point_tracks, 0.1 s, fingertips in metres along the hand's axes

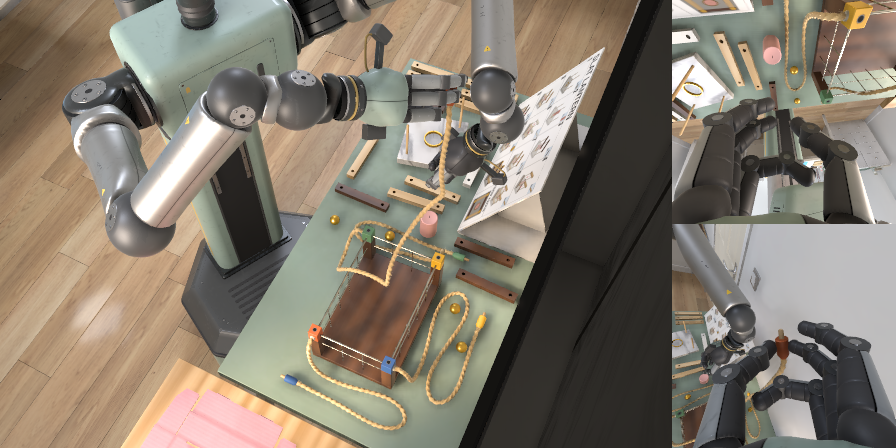R 156 -186 1030, 88 -12 45, 47 27 -84, 11, tips 0 -17 147, 23 24 147, 0 12 147, -23 -21 97. L 205 -96 1472, -38 36 85, -56 64 -52, 15, tips 0 16 145, 23 -19 146, 0 -16 147, -23 22 98. Base. Camera 1442, -6 -52 -85
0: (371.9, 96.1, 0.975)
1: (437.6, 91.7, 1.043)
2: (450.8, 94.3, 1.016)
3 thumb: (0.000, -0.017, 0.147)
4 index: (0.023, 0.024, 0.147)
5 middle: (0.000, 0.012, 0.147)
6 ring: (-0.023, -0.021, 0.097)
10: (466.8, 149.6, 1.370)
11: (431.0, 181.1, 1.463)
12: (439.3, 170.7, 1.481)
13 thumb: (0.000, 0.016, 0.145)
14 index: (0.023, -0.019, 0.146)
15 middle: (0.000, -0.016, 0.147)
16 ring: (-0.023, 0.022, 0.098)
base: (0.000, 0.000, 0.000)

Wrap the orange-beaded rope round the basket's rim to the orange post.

0: (351.3, 111.7, 1.024)
1: (410.3, 110.5, 1.101)
2: (419.1, 109.1, 1.084)
3 thumb: (0.000, -0.014, 0.146)
4 index: (0.023, 0.025, 0.147)
5 middle: (0.000, 0.005, 0.144)
6 ring: (-0.023, -0.021, 0.098)
10: (466.9, 149.1, 1.370)
11: (431.0, 180.7, 1.463)
12: (439.4, 170.2, 1.481)
15 middle: (0.000, -0.016, 0.146)
